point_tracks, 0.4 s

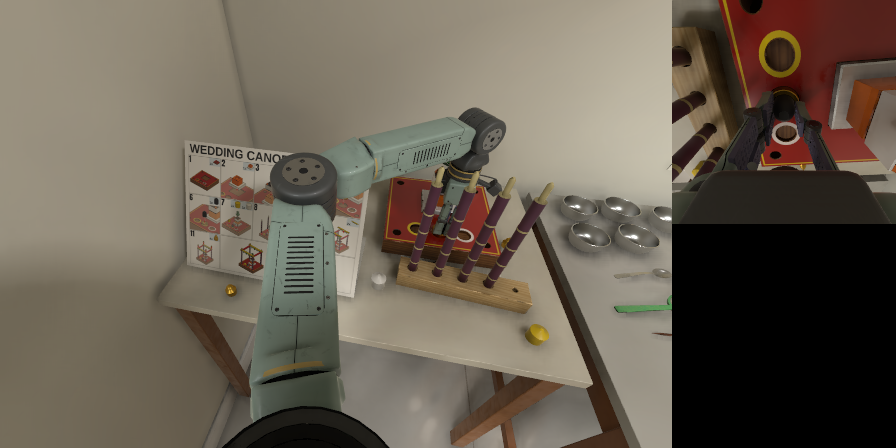R 268 -1 726, -1 71 70, 27 -67 69, 26. Base. Head -14 44. Camera 1345, 0 -72 -70
0: (457.7, 183.7, 0.642)
1: (443.0, 229.2, 0.710)
2: (443.3, 216.6, 0.742)
base: (0.000, 0.000, 0.000)
head: (-0.249, 0.772)

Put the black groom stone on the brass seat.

0: (457.5, 184.0, 0.643)
1: (442.8, 232.0, 0.705)
2: (443.3, 214.6, 0.749)
